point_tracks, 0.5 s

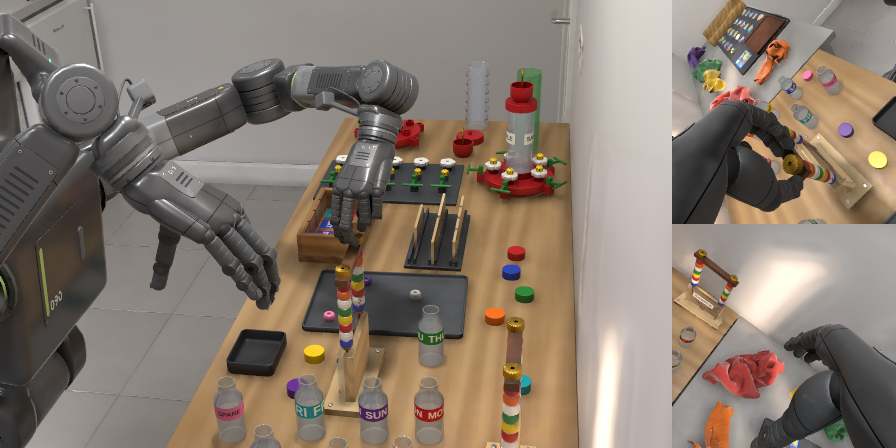R -124 59 956, 5 89 45, 98 4 -20, 96, tips 15 -12 123, 21 106 124, 4 106 125, -13 107 122, -28 104 102. L 30 10 1436, 6 89 46, 45 -43 78, 29, tips 15 -25 124, 24 -69 125, 6 -69 125, -10 -40 66, -22 -39 60. Base. Camera 914, -5 -89 -46
0: (198.4, 173.6, 0.901)
1: (158.3, 278.5, 0.967)
2: (267.4, 285.0, 0.944)
3: (0.015, -0.012, 0.123)
4: (0.021, 0.106, 0.124)
5: (0.004, 0.106, 0.125)
6: (-0.013, 0.107, 0.122)
7: (-0.028, 0.104, 0.102)
10: (350.7, 156.8, 1.381)
11: (361.3, 222.4, 1.455)
12: (347.4, 236.4, 1.417)
13: (0.015, -0.025, 0.124)
14: (0.024, -0.069, 0.125)
15: (0.006, -0.069, 0.125)
16: (-0.010, -0.040, 0.066)
17: (-0.022, -0.039, 0.060)
base: (0.000, 0.000, 0.000)

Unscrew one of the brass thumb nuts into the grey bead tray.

0: (198.6, 173.6, 0.901)
1: (158.5, 278.5, 0.967)
2: (267.6, 285.1, 0.944)
10: (350.9, 159.1, 1.383)
11: (360.7, 225.2, 1.455)
12: (348.3, 237.7, 1.421)
13: (0.015, -0.028, 0.124)
14: (0.024, -0.066, 0.125)
15: (0.006, -0.065, 0.125)
16: (-0.009, -0.040, 0.066)
17: (-0.021, -0.039, 0.060)
